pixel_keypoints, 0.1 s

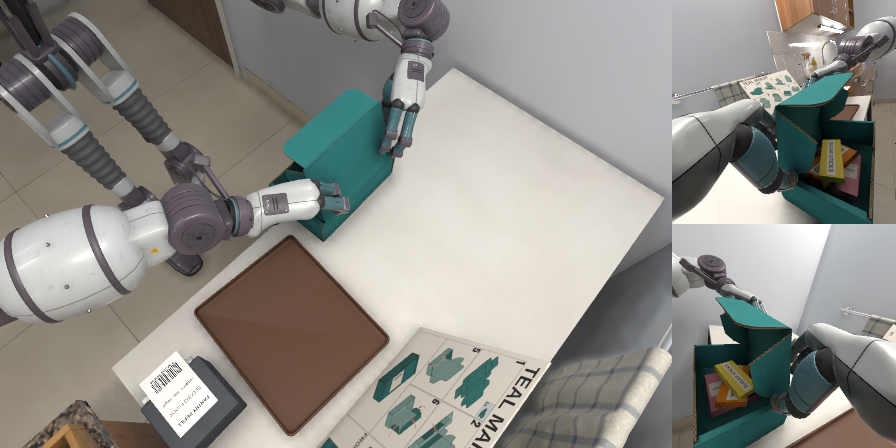R -35 -36 806, 35 7 93, 92 -20 -33, 48, tips 22 25 153, 30 93 155, 6 93 154. L 99 -175 874, -29 74 61, -10 -66 75, 49, tips 21 -23 153, 30 -93 154, 6 -93 155. Base. Camera 820, 0 -45 -89

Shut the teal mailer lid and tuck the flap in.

R455459495462478497498466500t500499500i500501500m500500500 L575278472548349474552371486t501487498i500507499m500504499
